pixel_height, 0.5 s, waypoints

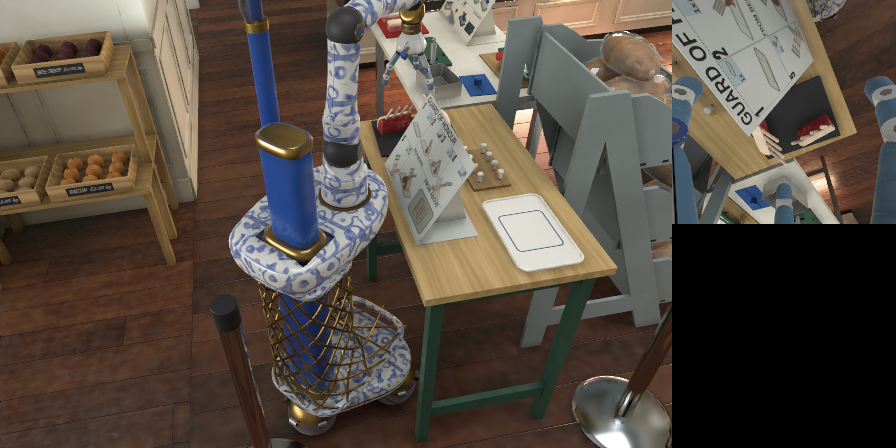R 193 839 1620, 2 100 0, -66 2 75, 142, tips 0 -82 147, 71 41 147, -71 41 147. Base. Camera 1182, -3 66 75, 100 5 0

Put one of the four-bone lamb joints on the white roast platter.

R401080279499561492500i500500500 B500500500
